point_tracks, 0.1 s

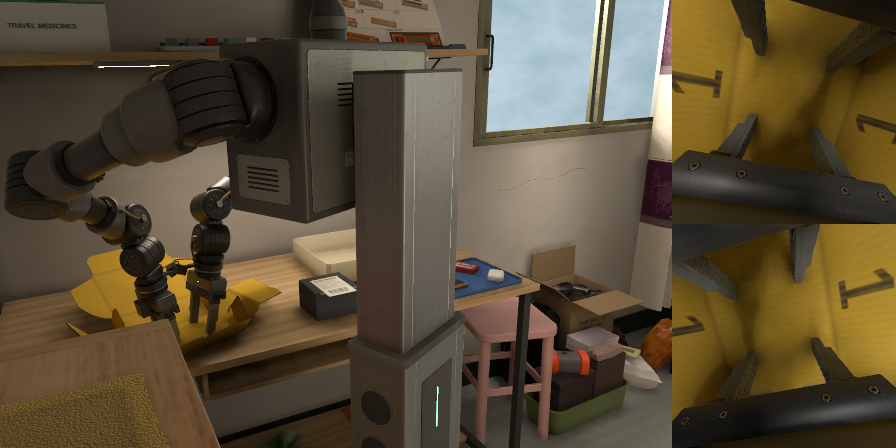R -325 240 1317, -13 98 12, -69 -18 71, 70. L -388 260 1254, 15 91 38, 69 18 -71, 69. Base. Camera 593, -3 -96 -27
0: (206.2, 273.8, 1.302)
1: (210.9, 327.7, 1.285)
2: (191.9, 316.3, 1.348)
10: (153.0, 290.2, 1.209)
11: (176.5, 341.6, 1.223)
12: (158.6, 329.2, 1.285)
base: (0.000, 0.000, 0.000)

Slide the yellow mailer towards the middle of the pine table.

0: (210.3, 270.9, 1.332)
1: (215.9, 323.4, 1.316)
2: (196.0, 312.8, 1.377)
10: (159.6, 287.1, 1.235)
11: (183.2, 336.9, 1.251)
12: (164.3, 325.6, 1.311)
base: (0.000, 0.000, -0.001)
